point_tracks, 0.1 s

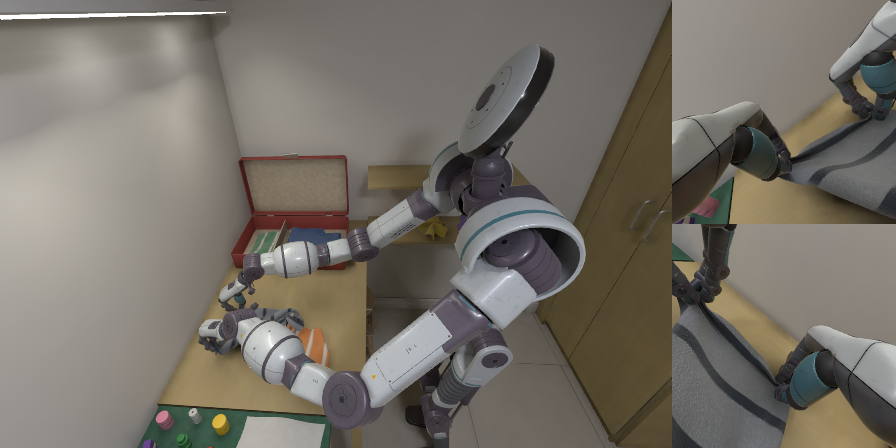R -426 373 1338, 6 83 56, -100 9 -4, 4, tips 22 43 154, 30 66 156, 6 68 155. L -440 443 1153, -15 79 60, 96 27 -12, 0, tips 21 -48 154, 26 -67 155, 5 -62 155. Base. Camera 1056, -6 -83 -56
0: (228.3, 290.5, 1.271)
1: (238.0, 310.0, 1.339)
2: (232.4, 310.6, 1.338)
3: (0.022, 0.043, 0.154)
4: (0.030, 0.066, 0.156)
5: (0.006, 0.068, 0.155)
10: (212.5, 324.1, 1.081)
11: (217.9, 344.4, 1.151)
12: (213.0, 342.6, 1.154)
13: (0.021, -0.048, 0.154)
14: (0.026, -0.067, 0.155)
15: (0.005, -0.062, 0.155)
base: (0.000, 0.000, 0.000)

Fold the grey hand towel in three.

0: (229.3, 290.8, 1.273)
1: (238.3, 310.4, 1.341)
2: (233.6, 310.9, 1.340)
3: (0.021, 0.049, 0.154)
4: (0.030, 0.060, 0.155)
5: (0.006, 0.062, 0.155)
10: (212.4, 324.2, 1.081)
11: (217.8, 344.4, 1.152)
12: (212.9, 342.7, 1.154)
13: (0.025, -0.077, 0.142)
14: (0.029, -0.047, 0.146)
15: (0.006, -0.053, 0.150)
